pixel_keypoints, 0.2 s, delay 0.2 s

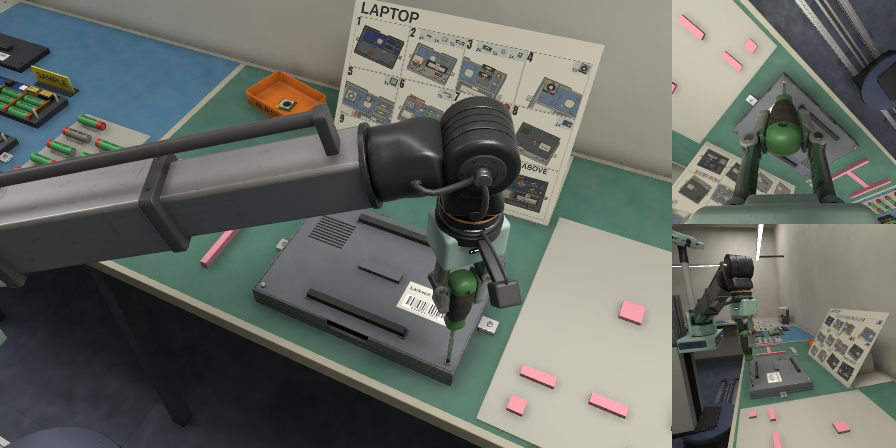R 145 82 754, 6 67 74, -96 25 -15, 31. Base. Camera 820, -6 -67 -74

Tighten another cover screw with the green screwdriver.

R627502503634614486603592519 B500500500
